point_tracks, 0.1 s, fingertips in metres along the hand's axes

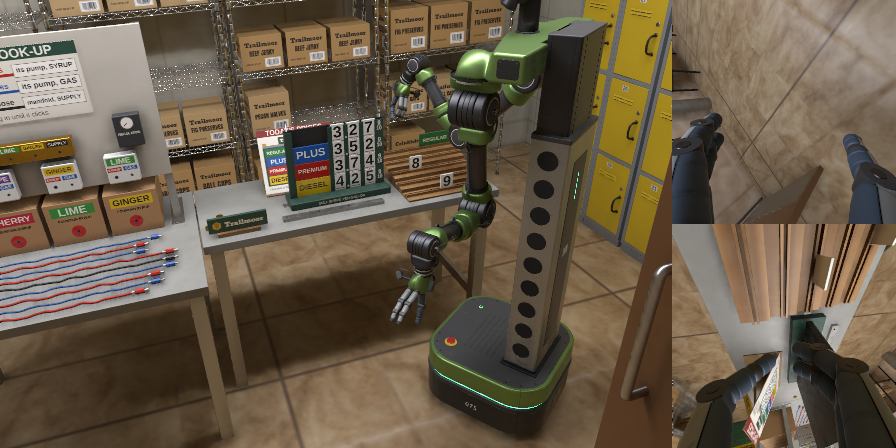R 249 -456 2331, -25 95 19, 36 28 -89, 18, tips 0 -18 146, 12 17 147, -12 17 146. L 216 284 1641, -33 94 2, 55 18 82, 126, tips 0 75 145, 12 -74 147, -12 -74 147. Base. Camera 1760, -6 -87 -49
0: (401.6, 87.4, 2.308)
1: (391.7, 115.1, 2.348)
2: (395.8, 116.1, 2.315)
3 thumb: (0.000, -0.018, 0.146)
4 index: (0.012, 0.017, 0.147)
5 middle: (-0.012, 0.017, 0.146)
10: (420.8, 280.1, 1.639)
11: (417.7, 318.8, 1.700)
12: (396.2, 317.0, 1.581)
13 thumb: (0.000, 0.075, 0.145)
14 index: (0.012, -0.074, 0.147)
15 middle: (-0.012, -0.074, 0.147)
base: (0.000, 0.000, 0.000)

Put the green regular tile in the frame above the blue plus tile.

0: (417.8, 89.9, 2.346)
1: (406.9, 116.7, 2.389)
2: (411.0, 118.0, 2.356)
4 index: (0.012, 0.018, 0.147)
10: (420.8, 280.1, 1.639)
11: (417.7, 318.9, 1.700)
12: (396.1, 317.0, 1.581)
